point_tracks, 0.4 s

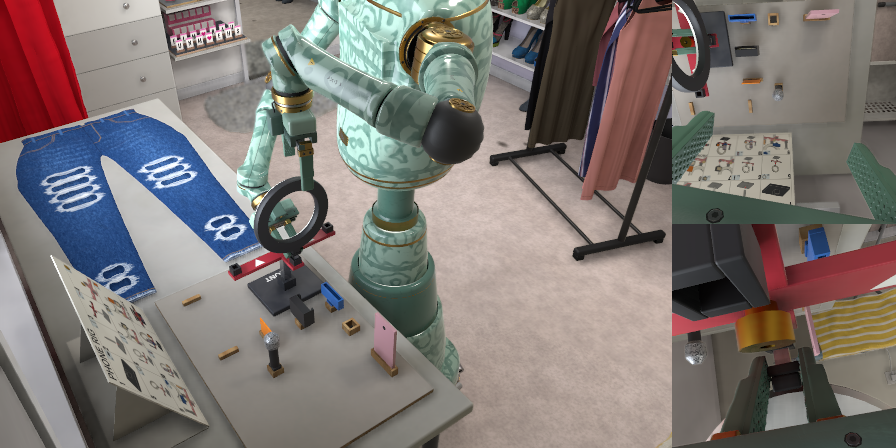R -105 63 1496, 50 83 -23, 81 -37 45, 25. L -69 -105 1106, 2 79 61, 32 58 -75, 110. Base. Camera 1144, -2 -79 -61
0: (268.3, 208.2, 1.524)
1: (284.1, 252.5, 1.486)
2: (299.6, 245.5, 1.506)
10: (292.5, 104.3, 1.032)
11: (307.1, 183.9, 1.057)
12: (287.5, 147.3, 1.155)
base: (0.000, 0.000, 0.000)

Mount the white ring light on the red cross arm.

0: (268.5, 211.8, 1.532)
1: (286.0, 255.2, 1.496)
2: (297.9, 249.7, 1.511)
10: (292.5, 104.2, 1.032)
11: (307.1, 183.8, 1.057)
12: (287.5, 147.2, 1.155)
